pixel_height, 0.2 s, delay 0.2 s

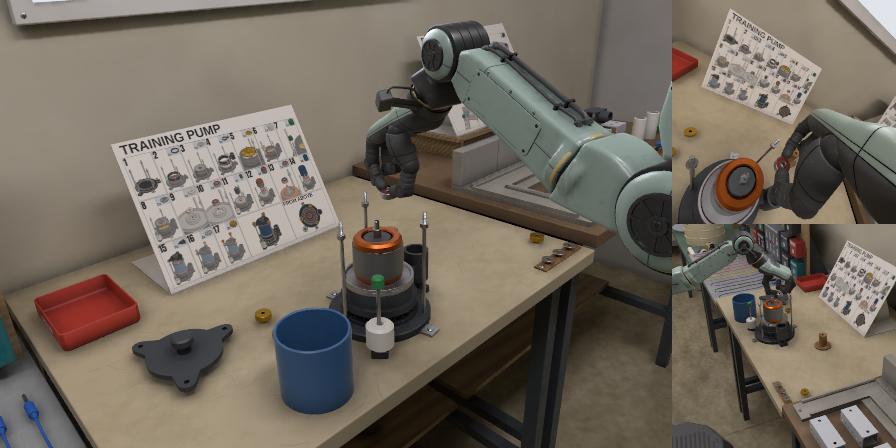R 69 319 831, -5 100 -3, -41 1 91, 9, tips 22 36 129, 25 74 131, 8 54 76, -13 52 68. Base. Camera 516, -2 40 91, 100 6 0

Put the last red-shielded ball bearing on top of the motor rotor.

R376194212498505501491t501511495i501490495m500500500r500500501
